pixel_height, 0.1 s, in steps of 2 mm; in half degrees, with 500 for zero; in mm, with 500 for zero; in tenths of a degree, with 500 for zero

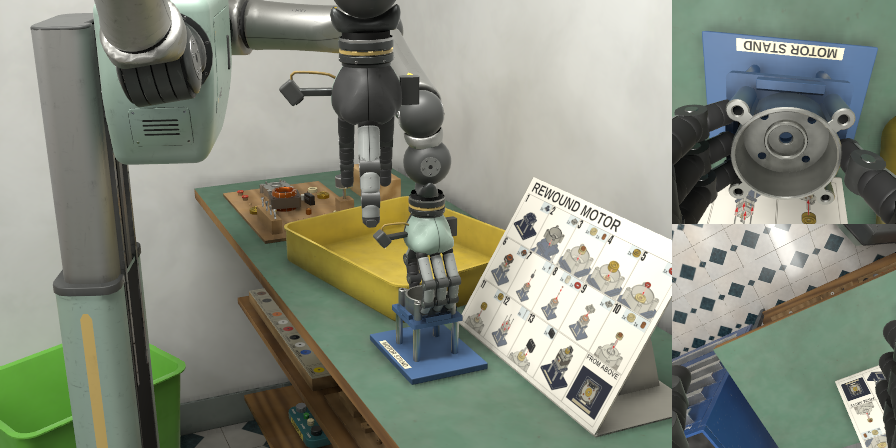R 28 301 988, 0 100 0, 0 0 100, 126, tips 0 -75 145, 23 74 147, 0 74 147, -23 74 147. L 135 613 1406, 0 100 -1, -36 0 93, 66, tips 0 44 145, 23 -39 147, 0 -40 146, -23 -37 146. Base. Camera 1528, -1 32 95, 100 3 0

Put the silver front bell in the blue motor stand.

R367191613500500500500 L425294458500500500486t500493503i500496502m500501503r500491502
